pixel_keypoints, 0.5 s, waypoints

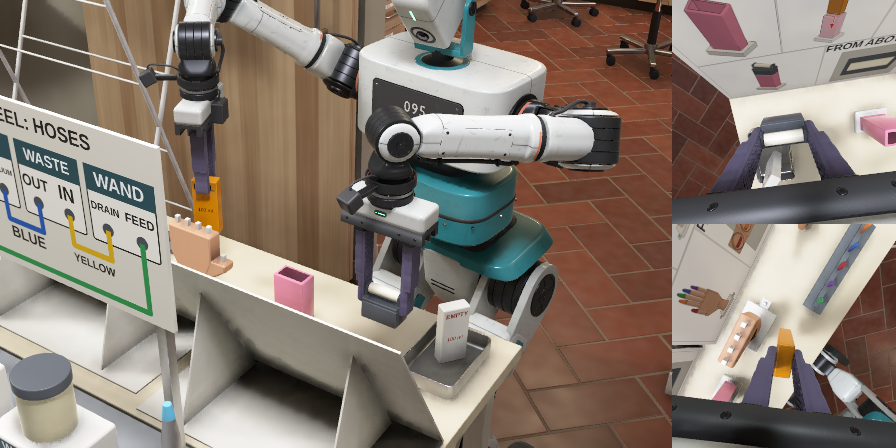R -230 -73 1585, -1 86 51, 20 -50 85, 22. L 71 107 1299, -1 86 50, -83 -28 47, 58. Camera 927, 1 -86 -50

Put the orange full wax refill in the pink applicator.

R437353433437457441442448429 L551502500528597498568620502
